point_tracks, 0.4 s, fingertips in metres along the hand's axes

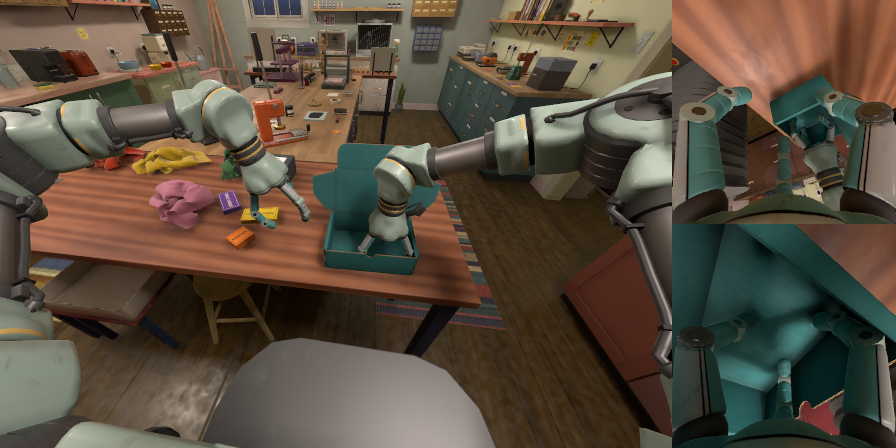R 119 78 583, 0 74 67, -8 67 -74, 72, tips 0 -44 146, 38 22 146, -38 22 147. L -109 -27 529, 34 67 66, 8 -72 69, 81, tips 0 48 147, 42 -24 147, -42 -24 147. Base. Camera 470, 0 -73 -68
0: (388.1, 217.9, 0.503)
1: (379.4, 239.9, 0.617)
2: (382.1, 267.2, 0.549)
3 thumb: (0.000, -0.044, 0.146)
4 index: (0.038, 0.022, 0.146)
5 middle: (-0.038, 0.022, 0.147)
10: (260.5, 169.4, 0.449)
11: (293.3, 197.7, 0.563)
12: (283.7, 227.1, 0.494)
13 thumb: (0.000, 0.048, 0.147)
14 index: (0.042, -0.024, 0.147)
15 middle: (-0.042, -0.024, 0.147)
base: (0.000, 0.000, 0.000)

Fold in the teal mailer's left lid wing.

0: (386.5, 224.1, 0.513)
1: (378.3, 242.8, 0.632)
2: (381.3, 273.9, 0.555)
3 thumb: (0.000, -0.046, 0.146)
4 index: (0.040, 0.024, 0.148)
5 middle: (-0.051, 0.027, 0.148)
10: (252.7, 166.6, 0.500)
11: (279.6, 196.4, 0.614)
12: (294.5, 207.8, 0.539)
